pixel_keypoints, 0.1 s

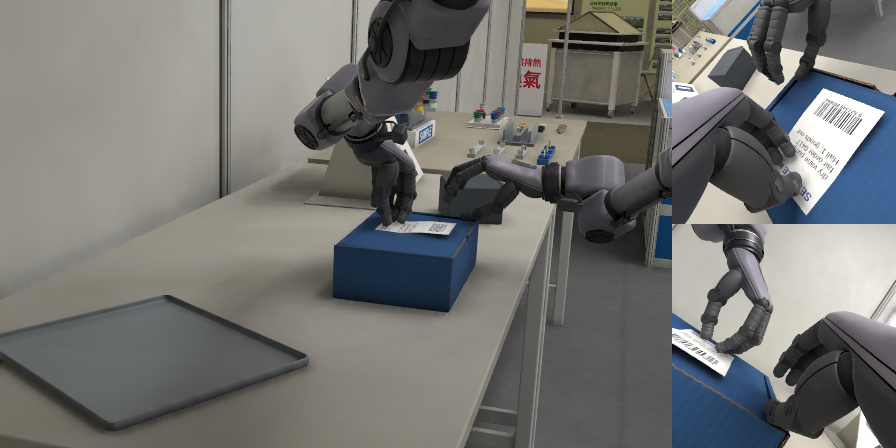R 203 -29 1480, -73 59 36, -63 -78 1, 24, tips 16 30 123, 22 69 126, 5 69 126, -13 70 122, -33 70 109. L 87 -11 1421, -4 97 25, -59 18 -79, 17, tips 16 -33 123, 22 -64 125, 5 -65 124, -13 -67 122, -32 -68 109. Base. Camera 1242, 3 -97 -24

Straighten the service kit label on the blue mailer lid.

R681408499633495499612456499t499489502r500499500l500500500 L560381498549498496564491499t499505501i500499500m500500500r500500500l500500500 B500500500
